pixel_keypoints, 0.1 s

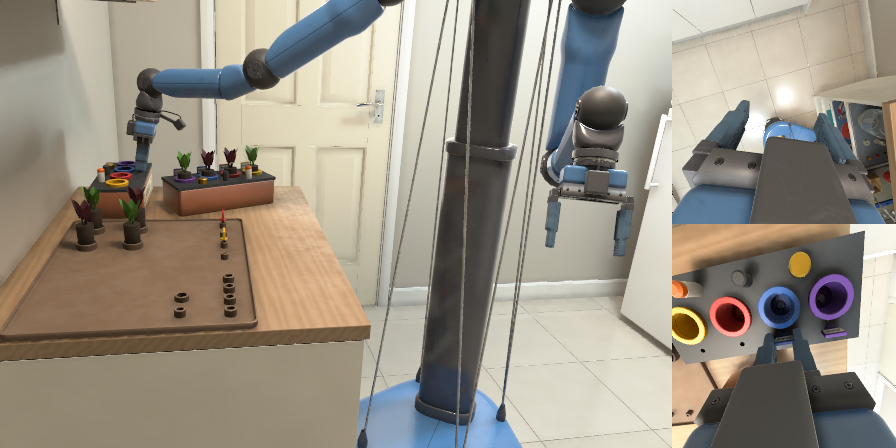R -532 -162 1579, -23 93 29, -20 -34 92, 26. L 402 33 936, -14 99 -4, -97 -13 22, 94. Base. Camera 495, 5 -94 -33

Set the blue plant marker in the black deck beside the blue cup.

R311346500305414496307406504 L754420500 B500500500
